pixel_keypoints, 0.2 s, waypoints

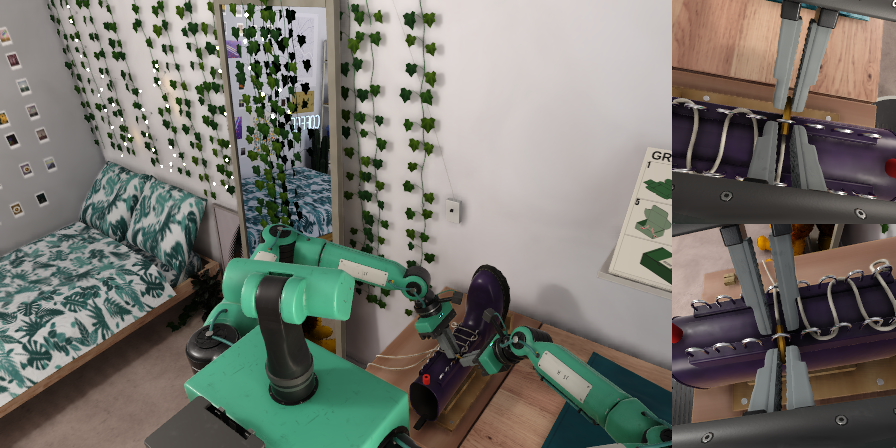R 336 349 1318, -50 38 78, 64 -45 63, 6. L 303 330 1338, 48 87 14, -64 45 -63, 13. Base. Camera 1903, -10 -86 -51

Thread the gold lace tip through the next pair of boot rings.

R679699478640714481643708478 L593623496 B500500500
